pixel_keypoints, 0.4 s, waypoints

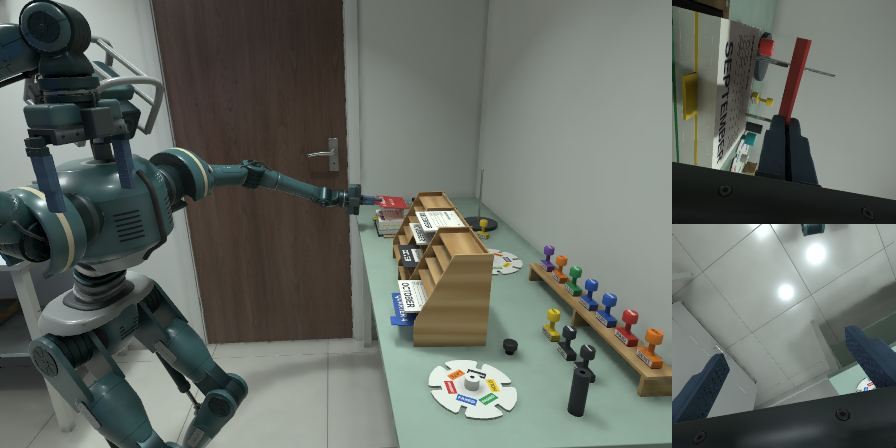R -339 -46 610, 4 94 33, 33 -33 88, 110. L 164 -87 1659, 100 7 2, 7 -94 -33, 2. Base. Camera 594, -4 -94 -33

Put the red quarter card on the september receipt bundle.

R239318500 L511463501541465502541469500 B500500500
